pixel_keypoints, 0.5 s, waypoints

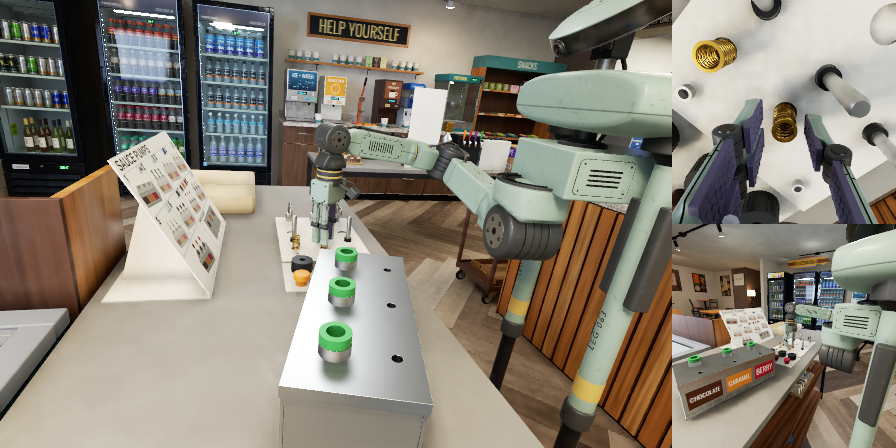R -28 27 958, -8 94 33, 52 -25 82, 34. Base. Camera 397, 8 -94 -34

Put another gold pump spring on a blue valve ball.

R492447500485517509492512491 B500500500
